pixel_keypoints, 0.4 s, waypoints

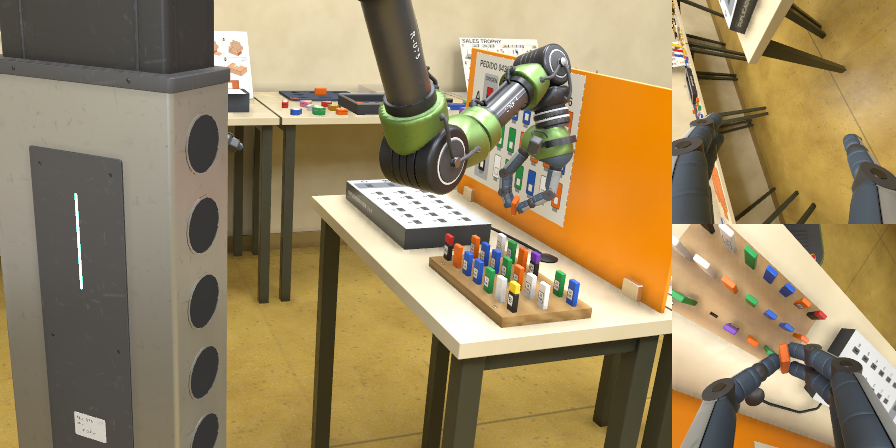R 323 -38 1330, -39 86 32, -80 -49 34, 5, tips 0 -11 144, 12 11 146, -12 11 146. L -239 -104 1547, 24 46 86, -29 87 -39, 126, tips 0 75 145, 12 -74 147, -12 -74 147. Base. Camera 1263, 5 -95 -31

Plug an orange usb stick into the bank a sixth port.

R698395501664456543659442543t500507497i500495498m500495498 L362375500372469500397380500 B500500500
